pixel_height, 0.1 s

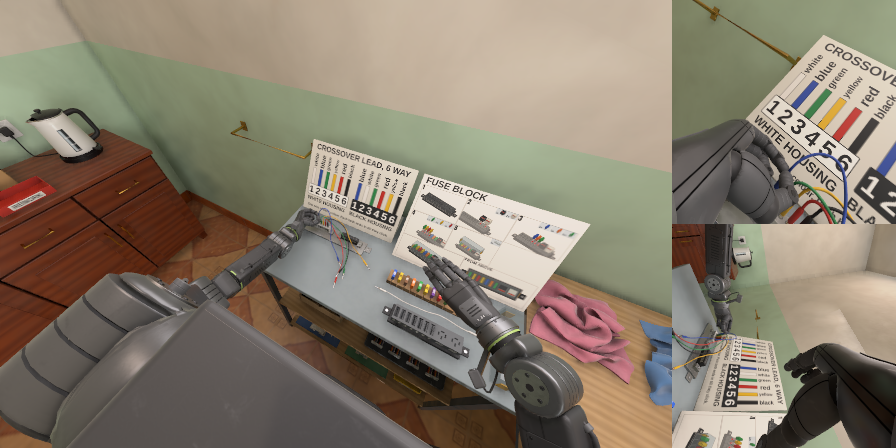R 233 456 212, 11 63 77, -70 -49 51, 81, tips 13 -10 103, 18 89 104, 3 90 105, -11 90 102, -24 88 86. L -61 630 565, 89 28 37, 39 0 -92, 0, tips 15 -34 90, 16 -45 92, 5 -36 60, -8 -34 54, -17 -33 49. Base. Head 29 50. Camera 699, 0 77 64, 100 0 0

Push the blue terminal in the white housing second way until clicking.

R443283243t500500500i500500500 L319215069t502488493i503511492m500500497r500500498l500500498 B500500500 E500500
